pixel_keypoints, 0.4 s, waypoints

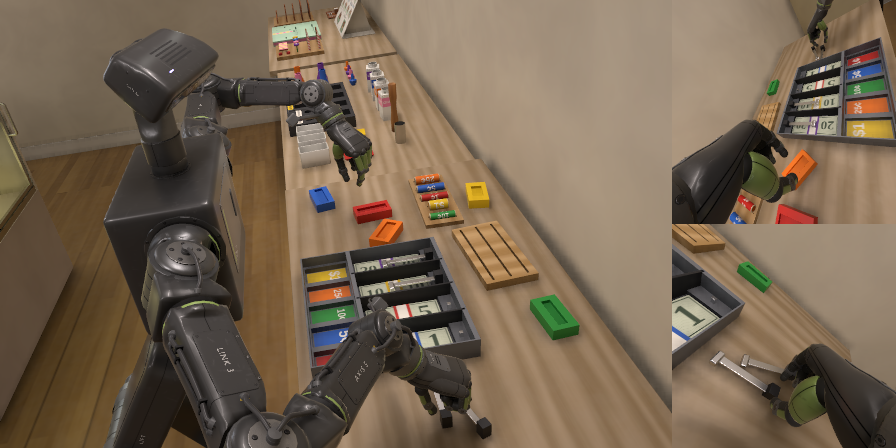R 184 306 978, 13 84 52, 99 -17 3, 16, tips 15 25 124, 15 68 125, 6 44 74, -10 40 66, -21 39 60. L 41 -109 1413, 12 84 53, -71 -30 64, 14, tips 15 -26 124, 16 -68 125, 6 -43 74, -10 -41 66, -21 -39 60. Base. Camera 847, -12 -84 -53

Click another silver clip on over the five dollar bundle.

R605708514599785514617780514t500500500i500500500m500500500r500500500l500500500 L510364500510428502522434498t500500500i500500500m500499500l500500500 B500500500
